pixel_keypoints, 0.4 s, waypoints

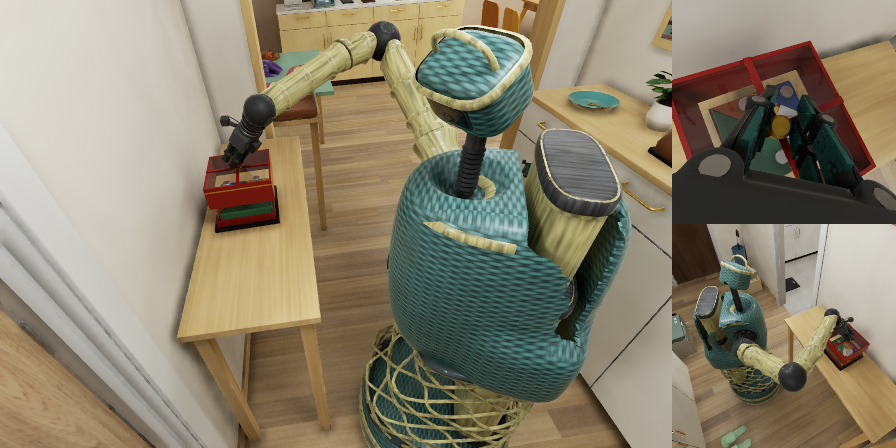R -329 -213 1149, -52 42 74, 47 -59 66, 25. Base. Camera 775, -5 -76 -65

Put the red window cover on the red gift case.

R412381517396416518403408513 B500500500
